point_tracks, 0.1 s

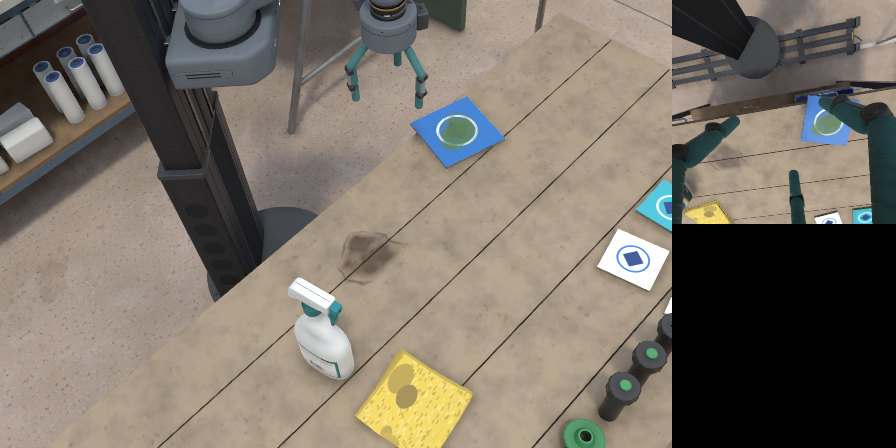R 109 -266 1387, 9 55 83, 24 -82 52, 128. Base. Camera 1190, -10 -56 -83
0: (388.2, 42.5, 1.288)
1: (382.3, 116.4, 1.349)
2: (396.9, 62.8, 1.426)
base: (0.000, 0.000, 0.000)

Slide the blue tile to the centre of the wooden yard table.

0: (408.5, 35.8, 1.315)
1: (401.9, 108.5, 1.377)
2: (416.4, 56.0, 1.453)
